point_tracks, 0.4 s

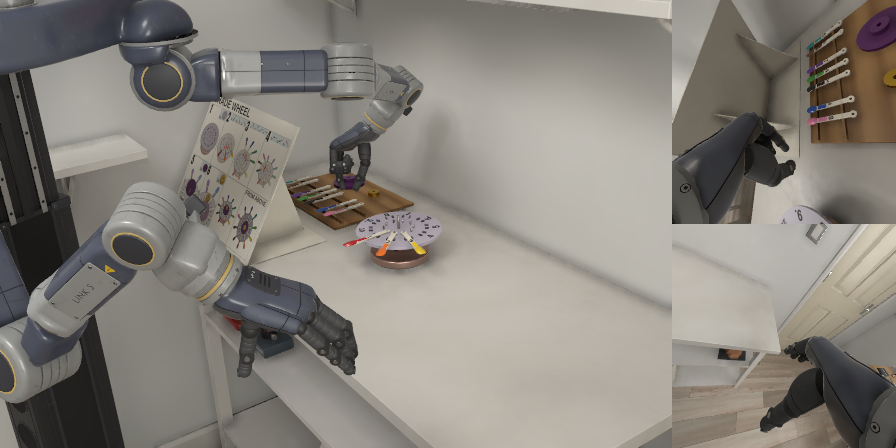R -47 154 862, 15 86 49, 99 -16 -2, 96, tips 15 -12 123, 21 106 124, 4 106 125, -13 107 122, -28 104 102. L 29 -85 1629, -4 99 12, 91 9 -41, 6, tips 15 -32 124, 16 -62 126, 6 -44 74, -10 -40 66, -21 -39 60. Base. Camera 1496, -7 -91 -41
0: (274.0, 271.2, 0.803)
1: (243.8, 366.7, 0.863)
2: (344.4, 350.7, 0.860)
3: (0.015, -0.012, 0.123)
4: (0.021, 0.106, 0.124)
5: (0.004, 0.106, 0.125)
6: (-0.013, 0.107, 0.122)
7: (-0.028, 0.104, 0.102)
10: (350.8, 127.0, 1.614)
11: (353.8, 183.6, 1.624)
12: (342.8, 182.8, 1.635)
13: (0.015, -0.032, 0.124)
14: (0.016, -0.062, 0.126)
15: (0.006, -0.044, 0.074)
16: (-0.010, -0.040, 0.066)
17: (-0.021, -0.039, 0.060)
base: (0.000, 0.000, 0.000)

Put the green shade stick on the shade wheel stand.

0: (273.8, 271.6, 0.803)
1: (243.7, 367.1, 0.863)
2: (344.3, 351.0, 0.860)
10: (335.9, 126.4, 1.692)
11: (333.3, 180.5, 1.702)
12: (324.3, 178.6, 1.718)
13: (0.016, -0.032, 0.124)
14: (0.015, -0.062, 0.126)
17: (-0.021, -0.039, 0.059)
